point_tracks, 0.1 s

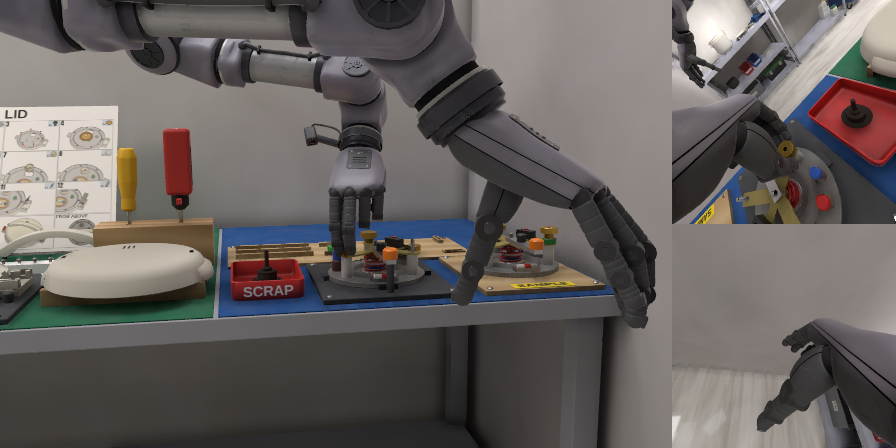R 153 52 508, 1 99 17, 95 4 -30, 96, tips 15 -12 123, 26 105 124, 5 106 125, -16 106 122, -40 102 103. L 14 28 991, 1 98 18, 13 -18 97, 26, tips 15 -26 125, 22 -67 125, 5 -66 125, -12 -42 57, -28 -39 51. Base. Camera 253, -1 -99 -17
0: (549.8, 129.7, 0.488)
1: (463.6, 289.1, 0.526)
2: (628.7, 300.2, 0.491)
3: (0.015, -0.012, 0.123)
4: (0.026, 0.105, 0.124)
5: (0.005, 0.106, 0.125)
6: (-0.016, 0.106, 0.122)
7: (-0.040, 0.102, 0.103)
10: (344.4, 158.6, 0.969)
11: (346.8, 239.2, 1.013)
12: (343.0, 245.9, 0.968)
13: (0.015, -0.026, 0.125)
14: (0.022, -0.067, 0.125)
15: (0.005, -0.066, 0.125)
16: (-0.012, -0.042, 0.057)
17: (-0.028, -0.039, 0.051)
base: (0.000, 0.000, 0.000)

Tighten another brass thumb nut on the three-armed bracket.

0: (549.5, 129.6, 0.488)
1: (463.5, 289.1, 0.526)
2: (628.5, 300.0, 0.491)
10: (344.3, 158.6, 0.970)
11: (338.9, 239.5, 1.013)
12: (351.2, 245.7, 0.968)
13: (0.016, -0.024, 0.125)
14: (0.022, -0.068, 0.125)
15: (0.005, -0.068, 0.125)
16: (-0.012, -0.041, 0.059)
17: (-0.028, -0.039, 0.053)
